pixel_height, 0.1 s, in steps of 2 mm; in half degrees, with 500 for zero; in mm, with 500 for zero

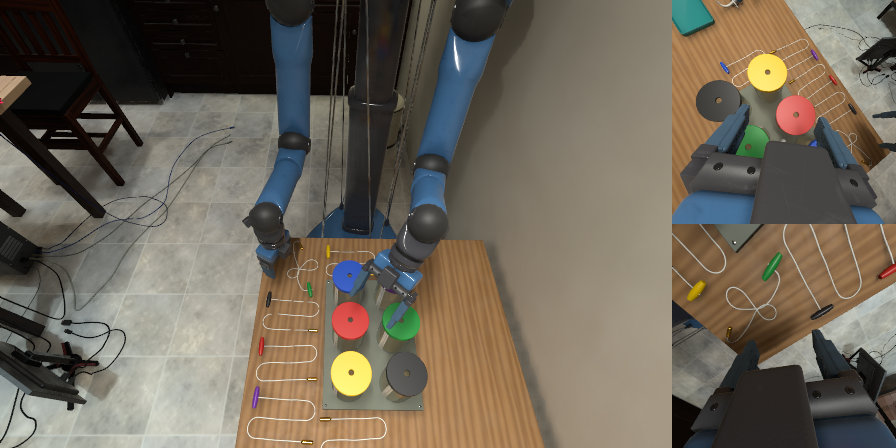R -158 833 444, 0 100 0, -44 0 -90, 77. L 92 676 254, -41 80 -44, -73 0 68, 94. Camera 1748, 1 82 57, 100 -1 0

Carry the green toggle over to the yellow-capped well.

R292270446500467499500 L378321536489515512500
